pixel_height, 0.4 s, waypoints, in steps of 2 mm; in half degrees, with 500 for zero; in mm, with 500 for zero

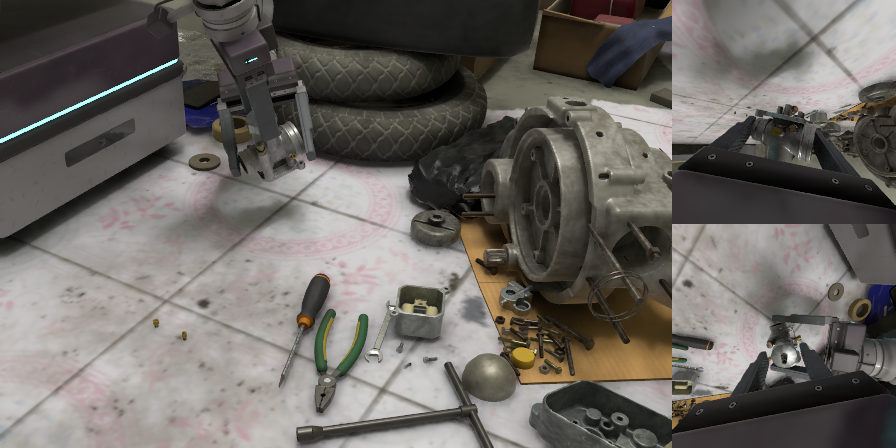R -87 424 934, 18 94 30, -42 -20 89, 54. L -73 489 942, 20 53 -82, 97 -22 9, 94. Camera 598, 2 53 85, 100 -3 0

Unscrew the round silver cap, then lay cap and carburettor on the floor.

R259115087518593530500 L271156055500500500490
